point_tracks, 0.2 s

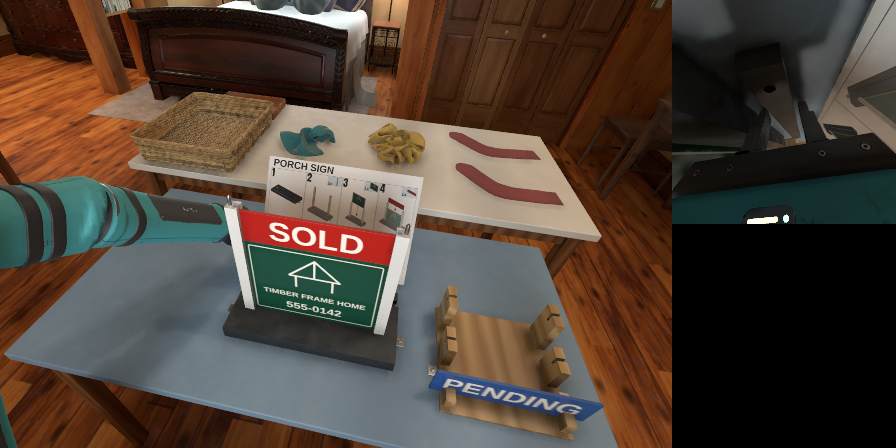R -114 151 905, 60 67 43, 17 -63 76, 39. Camera 728, 5 -76 -65
0: (262.8, 250.2, 0.854)
1: (290.4, 286.5, 0.883)
2: (296.0, 270.0, 0.928)

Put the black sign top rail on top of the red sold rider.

0: (262.8, 250.2, 0.854)
1: (292.3, 280.9, 0.898)
2: (294.3, 275.3, 0.913)
